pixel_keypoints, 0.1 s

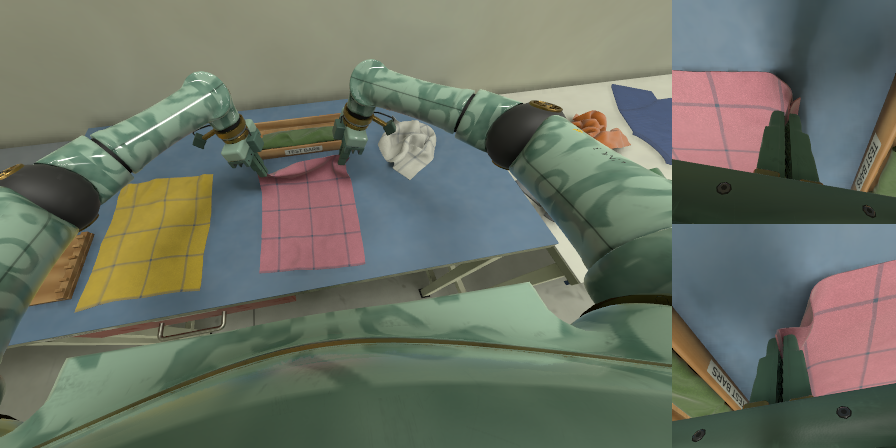R 16 -182 630, -24 49 84, 13 87 -47, 2. L -202 -144 612, 21 49 85, 8 -87 48, 2. Base. Camera 1400, 0 -47 -88

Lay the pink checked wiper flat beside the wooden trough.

R515350552502396547503408542 L404367552429415542428421549 B500500500
